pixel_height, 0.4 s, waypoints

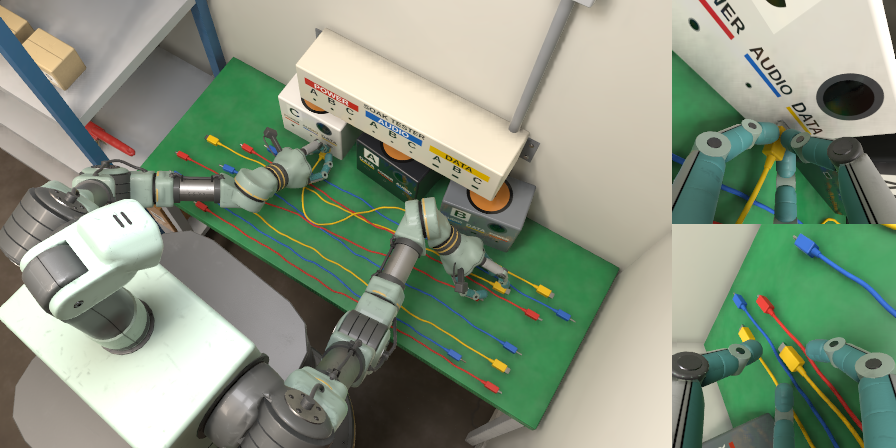R 284 1325 404, 66 67 -33, -60 74 31, 44, tips 0 -30 146, 26 15 147, -26 15 147. L -74 1318 717, 61 48 63, 33 -88 35, 7, tips 0 6 145, 14 -6 145, -13 -5 145. Base. Camera 1372, -3 93 38, 100 3 0

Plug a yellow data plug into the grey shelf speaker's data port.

R492281047500500500501t500500500i500500499m500500499 L324149054500501499493t500492497i478508486m520508488 B500500500
